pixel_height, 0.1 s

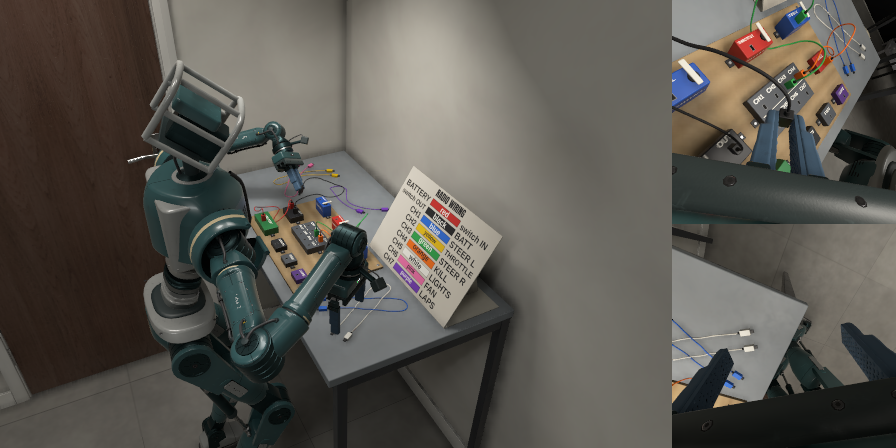R 23 904 945, -1 100 0, -48 0 -88, 110. L -128 956 1598, 40 67 -63, -47 -44 -77, 13. Base. Camera 1109, 0 57 82, 100 1 0

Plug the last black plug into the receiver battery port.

R347311205 L296192146508526479487 B500500500
